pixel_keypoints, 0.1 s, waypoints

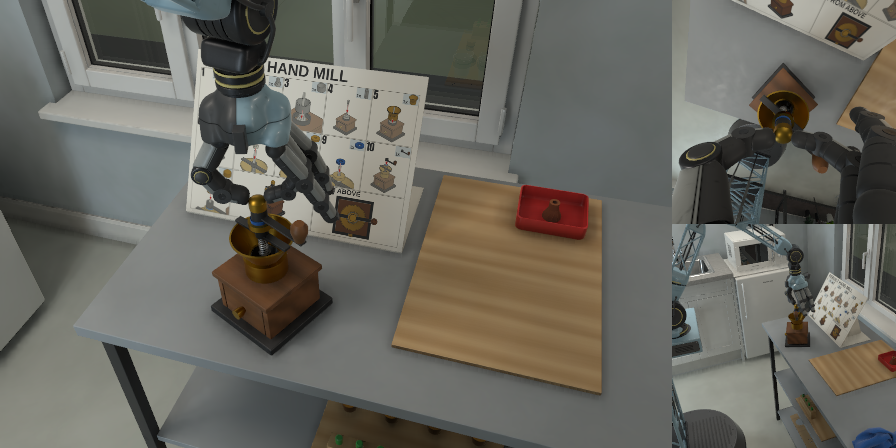R -108 -35 870, 3 75 66, 100 -2 -2, 19, tips 0 -23 158, 30 94 176, 0 19 161, -30 101 175. Base. Camera 769, -3 -75 -66

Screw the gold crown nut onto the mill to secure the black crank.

R411351499407468492436455507t500498500i500509496m500503500r500506496 B500500500
